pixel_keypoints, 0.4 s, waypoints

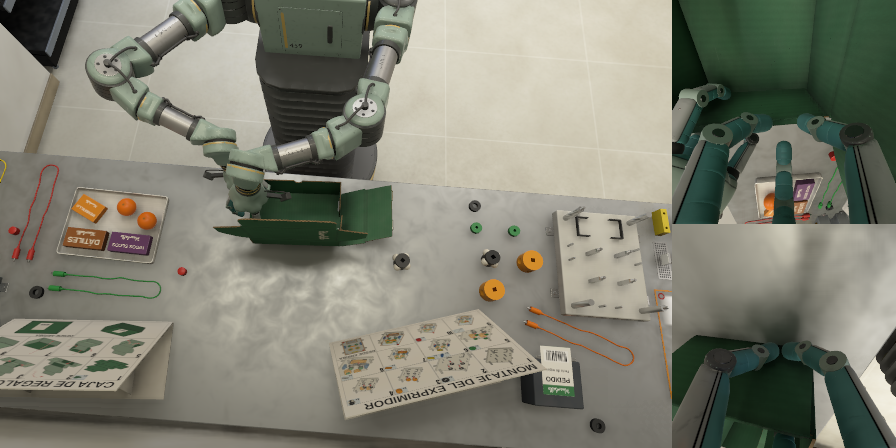R -236 -77 1197, 19 50 85, 54 -77 33, 14, tips 0 -15 145, 9 1 146, -18 11 145. L -229 -28 1098, -16 41 90, 46 84 -29, 29, tips 0 24 147, 19 -11 147, -18 -11 147. Base. Camera 1149, 2 -30 -95

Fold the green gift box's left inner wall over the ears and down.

R403420494413468492424448498t500491502i512511501m495503501 L412448493418494492409468495t500498500i501500500m499500500 B500500500
